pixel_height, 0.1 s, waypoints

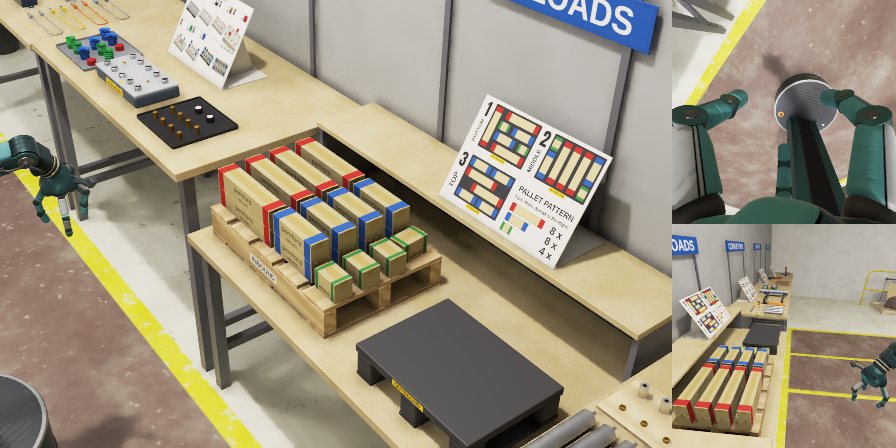R -703 1237 1841, 0 100 0, -63 0 -78, 94, tips 0 -55 152, 48 28 153, -47 27 153. Base. Camera 1520, 0 56 83, 100 1 0

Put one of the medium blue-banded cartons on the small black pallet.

R065218283500499500501t500500501i500500500m499500500 B500500487
